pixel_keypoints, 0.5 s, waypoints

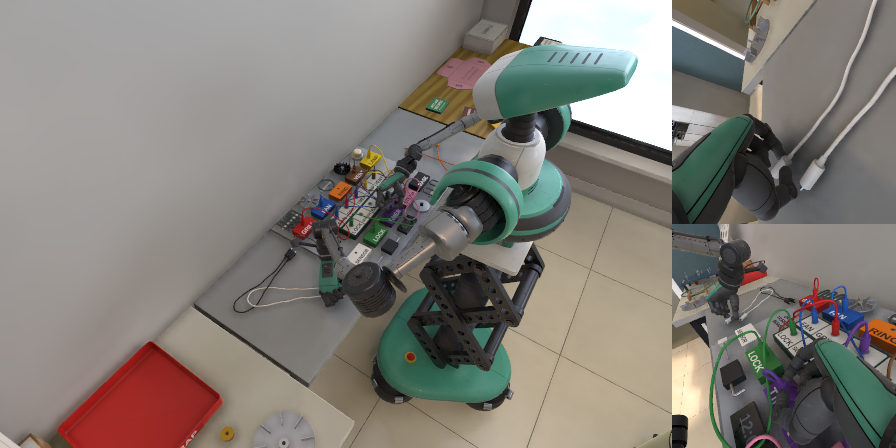R 186 -41 1472, 11 99 -1, -99 10 -11, 2, tips 17 35 106, 18 58 109, 7 45 62, -10 44 56, -22 42 51. L 0 223 1297, 33 68 66, 18 -73 66, 3, tips 18 -34 106, 18 -58 107, 6 -45 63, -10 -42 56, -22 -42 51. Base. Camera 1942, 0 -67 -75

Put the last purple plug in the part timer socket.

R549429503554481504551482505t501507497i501492496m500500500r500500500l501499501 L485573500500607498498612502t501494497i501506497m500500500r500500500l500500500 B500500500
